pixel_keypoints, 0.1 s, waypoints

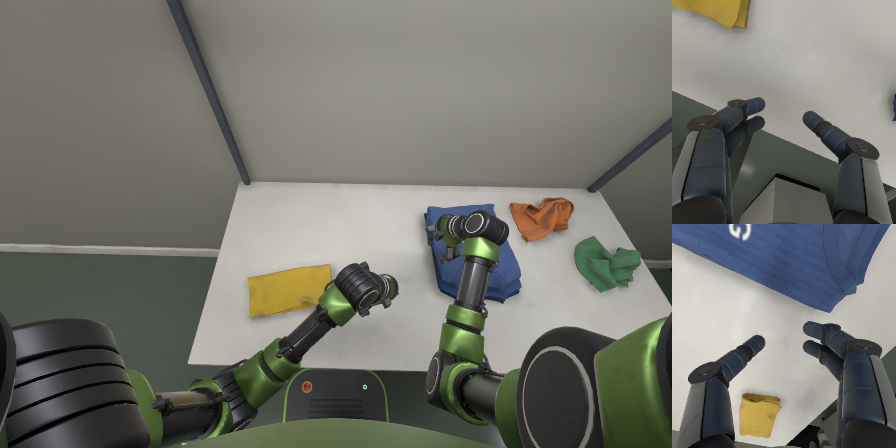R 320 81 872, 0 54 84, 47 74 -48, 41, tips 0 -30 145, 12 29 146, -12 28 146. L 110 228 778, 0 54 84, 92 -33 21, 41, tips 0 30 145, 12 -29 147, -12 -29 147. Base. Head 0 57. Camera 1740, 0 -54 -84

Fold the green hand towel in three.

R612507501592523503606550498t500500500i500500500m500500500 L544597500546612499530623501t500500500i500500500m500500500 B497435508 E498500
